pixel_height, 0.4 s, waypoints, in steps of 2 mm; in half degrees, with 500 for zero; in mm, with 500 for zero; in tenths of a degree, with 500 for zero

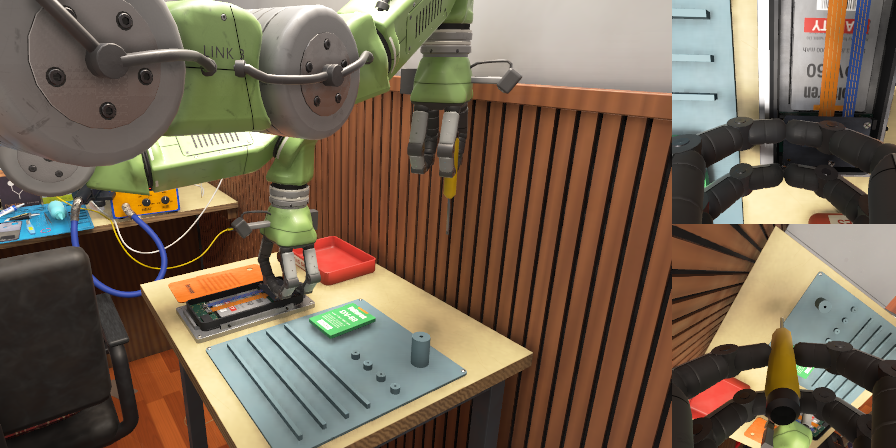R 132 157 629, -1 100 0, -38 0 -93, 11, tips 18 -14 130, 18 13 130, -18 6 129, -18 -6 129. L -80 370 707, -6 100 -4, -54 0 84, 0, tips 18 7 130, 18 -6 130, -18 -8 130, -18 8 131. Base. Camera 1218, 0 34 94, 100 0 0

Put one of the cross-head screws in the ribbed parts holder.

R436175531500500500489t500508496i500486492m500489493r500511493 L334335426500500500500t500499499i500502499m500503498r500497498 B500500500
